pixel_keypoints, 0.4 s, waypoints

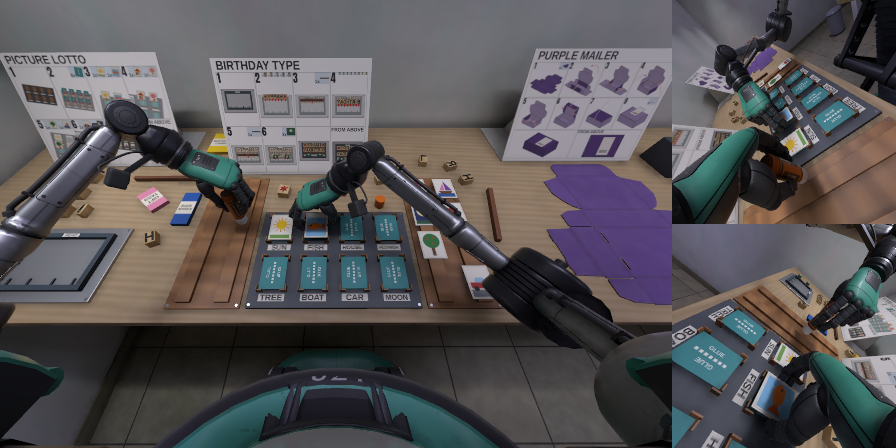R -52 1 556, -1 57 82, -100 0 -1, 52, tips 15 10 124, 23 77 126, 6 77 125, -10 41 59, -22 40 53. L -230 -39 509, 0 57 82, -100 0 -1, 18, tips 16 -30 124, 24 -65 125, 6 -63 125, -10 -43 55, -22 -42 50. Base. Head 0 48. Camera 494, 0 -57 -82

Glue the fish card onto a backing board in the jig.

R474452514490501511467501512t501508500i500496500m500497500r500500500l500500500 L375411500393473500404473500t502474490i497515494m499512494r500500500l500500501 B500500500 E500500
